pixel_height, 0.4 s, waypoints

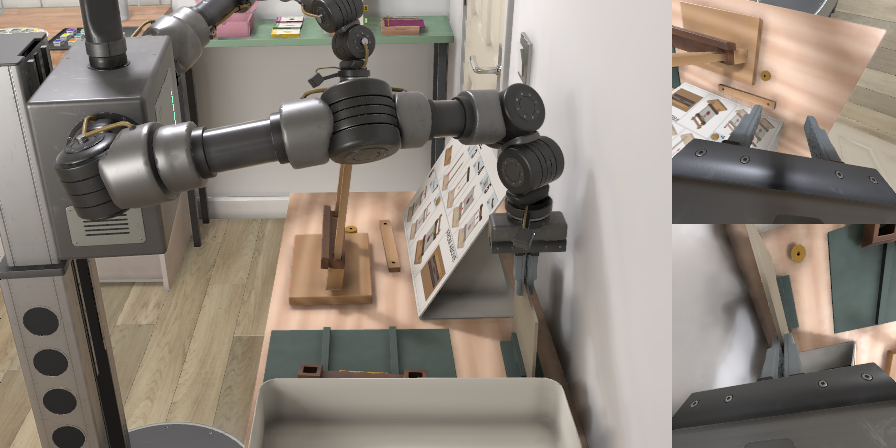R 277 701 1097, 3 100 0, -100 4 5, 4. L 23 675 1648, 0 94 -34, -1 34 94, 60. Base. Camera 840, -1 47 88, 100 3 0

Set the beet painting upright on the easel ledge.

R522260185500498500496 L355141165 B500500500
